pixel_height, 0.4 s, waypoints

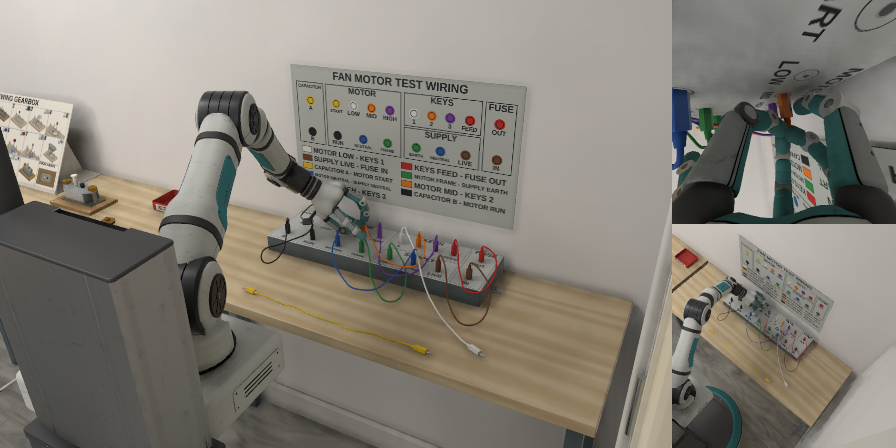R 40 731 1404, 81 58 -6, 56 -73 39, 0, tips 0 -6 133, 29 -9 146, 6 4 133, -5 5 135, -111 -36 129. Base. Camera 814, -2 46 89, 100 5 0

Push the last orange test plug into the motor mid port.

R364220085499500500518t500486499i576475490m504511499r495511498l500500500 B500500501
